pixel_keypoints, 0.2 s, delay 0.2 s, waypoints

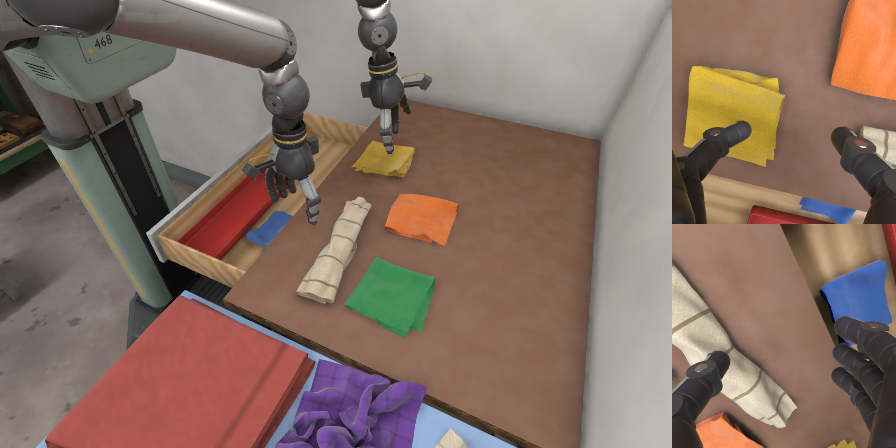R -81 -44 813, 0 72 70, -63 -54 56, 83, tips 0 -54 146, 23 47 147, 0 47 147, -23 47 147. L 133 -208 927, 22 73 65, -26 68 -68, 64, tips 0 48 145, 23 -99 133, 0 -34 147, -23 -102 129. Base. Camera 1429, -2 -71 -70

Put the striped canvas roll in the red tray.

R470402480491490492458463472t500509499i500497500m500497499r500497500 L561322479566407483573383469t500486500i500496496m500505500r500500500 B500500500
